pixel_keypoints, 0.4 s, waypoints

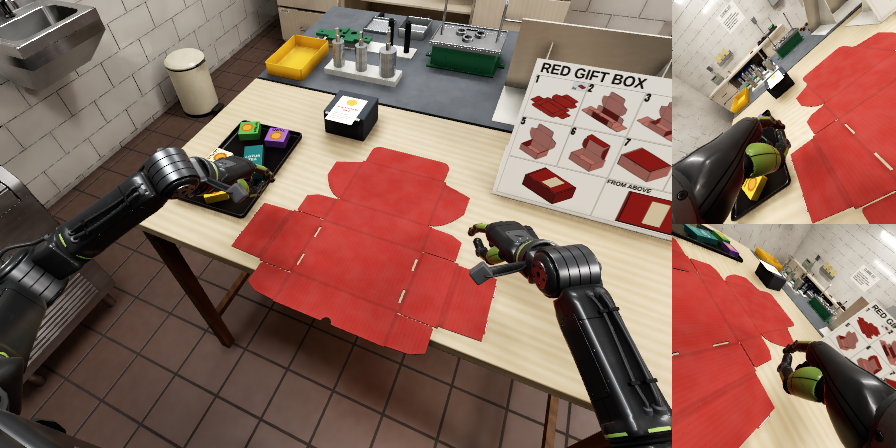R 288 70 742, 4 49 87, -9 -86 50, 0, tips 33 78 95, 29 111 121, 5 40 64, -10 38 59, -22 38 55. L -178 -51 819, 10 54 84, -42 78 -45, 0, tips 33 -78 94, 29 -111 121, 6 -40 64, -10 -37 59, -22 -38 55. Base. Camera 1549, -5 -63 -77

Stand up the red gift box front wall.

Rt500500500i500500500m500501500r500499500l500500500 L420410575433465570438455568t499500500i500500500m500499500r500500500l500500500 B500500500
